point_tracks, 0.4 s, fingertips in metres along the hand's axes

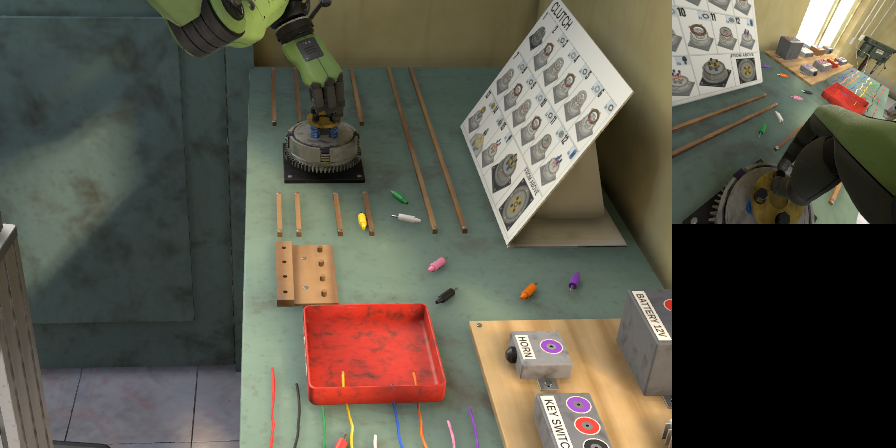R -6 -190 1647, 17 81 57, 44 46 -77, 0, tips 15 36 124, 16 58 124, 7 43 73, -10 40 65. Base. Camera 814, 3 -85 -53
0: (319.5, 48.6, 1.579)
1: (329.1, 110.1, 1.655)
2: (334.3, 114.4, 1.640)
3 thumb: (0.015, 0.036, 0.124)
4 index: (0.016, 0.058, 0.124)
5 middle: (0.007, 0.043, 0.073)
6 ring: (-0.010, 0.040, 0.065)
base: (0.000, 0.000, 0.000)

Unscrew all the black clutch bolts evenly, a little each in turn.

0: (333.7, 43.3, 1.593)
1: (327.5, 111.1, 1.650)
2: (338.6, 112.5, 1.644)
3 thumb: (0.018, 0.061, 0.113)
4 index: (0.020, 0.037, 0.115)
5 middle: (0.007, 0.043, 0.068)
6 ring: (-0.010, 0.040, 0.060)
base: (0.000, 0.000, -0.001)
